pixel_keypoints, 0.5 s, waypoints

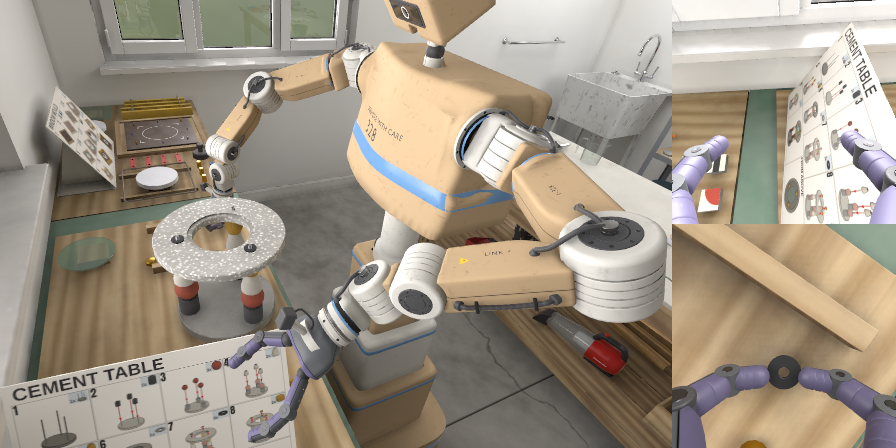R -393 8 1347, -27 70 66, 55 -45 70, 22, tips 0 -19 129, 0 19 130. L -125 238 561, -79 61 4, -41 -56 72, 98, tips 0 58 146, 0 -57 146. Base. Camera 1634, 8 -81 -59

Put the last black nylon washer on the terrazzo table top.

R389435445382482450387476444t500502499i500497499 L478674500401699503422812497t500500500i500500500 B500500500
